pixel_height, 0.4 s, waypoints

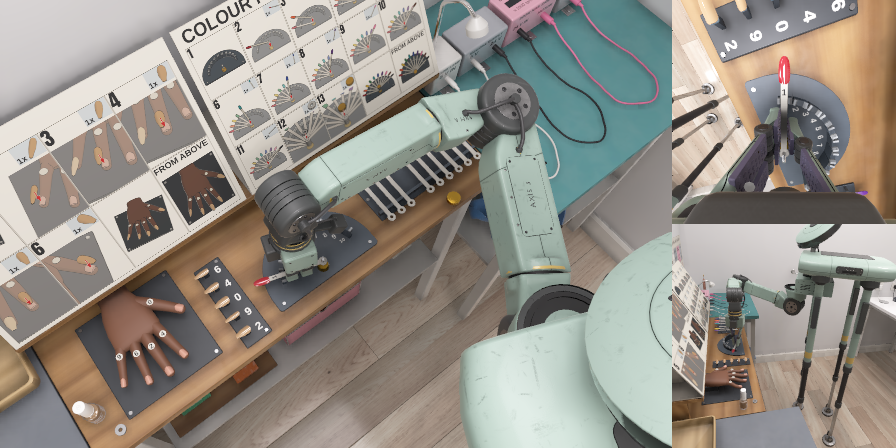R -59 1002 369, 0 100 0, -34 0 94, 7. Base. Camera 1048, 1 91 41, 100 -1 0

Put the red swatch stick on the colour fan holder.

R297268034500500500493 B500500500
